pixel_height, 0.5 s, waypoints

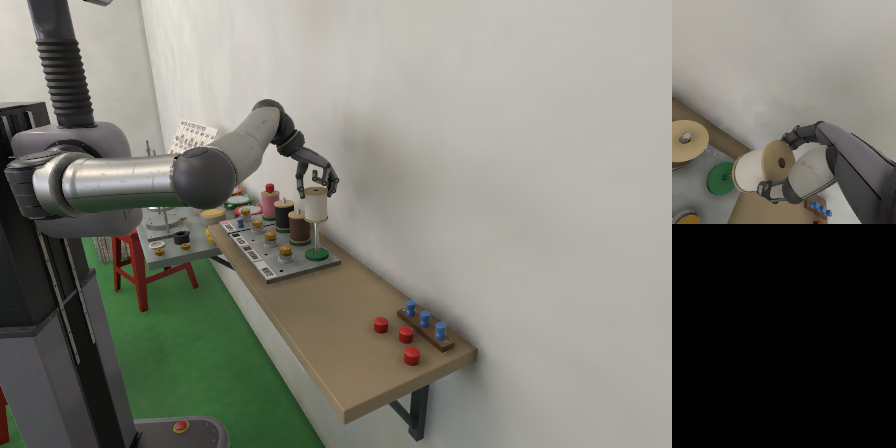R -48 287 897, 1 100 -3, 97 -1 26, 47, tips 12 9 105, 20 69 105, 6 68 105, -8 36 47. Base. Camera 462, 0 38 93, 100 1 0

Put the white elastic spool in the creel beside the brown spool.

R315207137500500500485t501518498i498491499m500491498r500500500
